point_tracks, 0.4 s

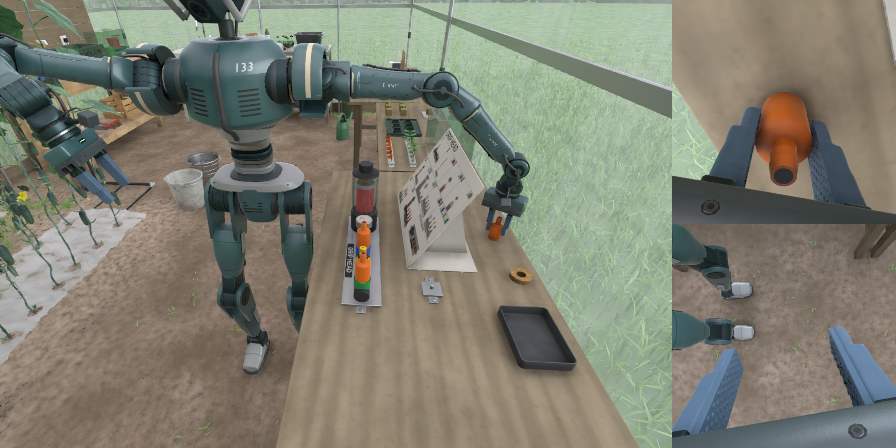R -472 -76 735, 44 73 53, 8 56 -83, 66. L 494 14 1060, 1 83 56, -76 -35 54, 36. Base. Camera 648, -1 -83 -56
0: (66.1, 139.4, 0.671)
1: (122.6, 178.5, 0.770)
2: (104.5, 197.3, 0.699)
10: (505.8, 193.2, 0.993)
11: (486.4, 224.3, 1.075)
12: (504.8, 230.8, 1.045)
base: (0.000, 0.000, 0.000)

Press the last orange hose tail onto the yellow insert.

0: (65.9, 139.3, 0.671)
1: (122.5, 178.4, 0.770)
2: (104.3, 197.2, 0.699)
10: (506.6, 190.8, 0.987)
11: (489.0, 223.0, 1.065)
12: (503.7, 228.1, 1.041)
